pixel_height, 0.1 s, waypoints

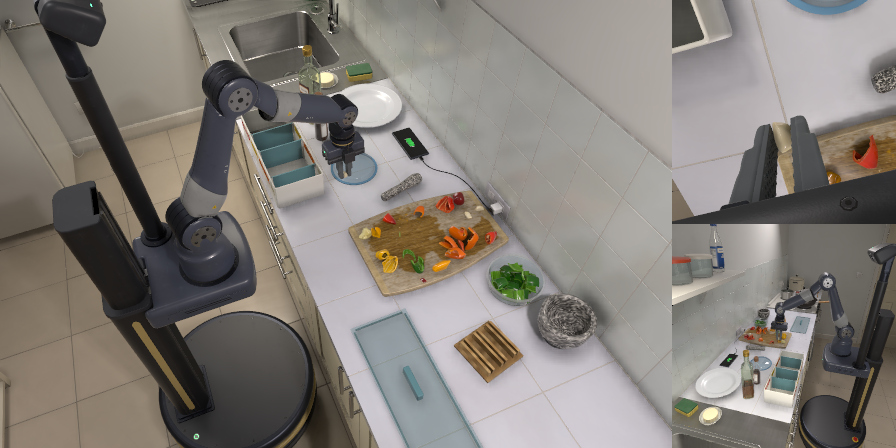R -16 1081 1090, 1 100 0, 91 -1 41, 14. Base. Camera 1226, -3 77 64, 100 4 0

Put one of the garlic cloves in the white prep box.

R317164141500494501497 B500500500
